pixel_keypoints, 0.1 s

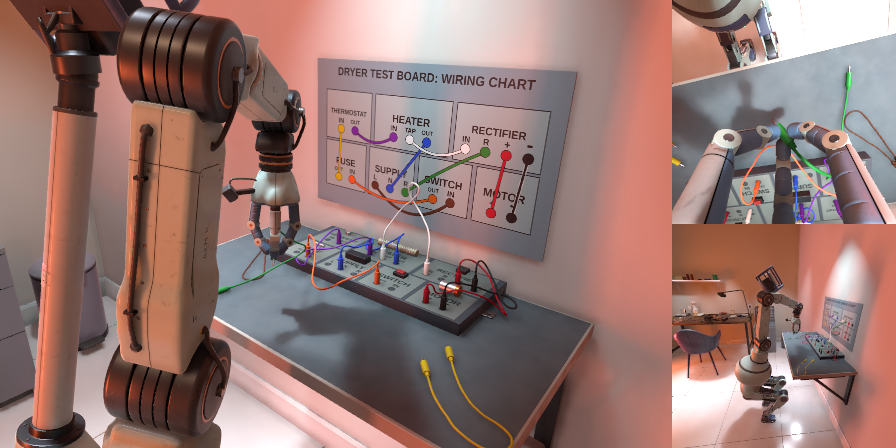R -115 45 908, -5 95 29, -13 -30 95, 9, tips 0 -13 145, 12 6 146, -11 5 146. Base. Camera 505, 1 -93 -36

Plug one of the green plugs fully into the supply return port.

R455451438452550459452542449t500505498i489495494m511496494 B500500500
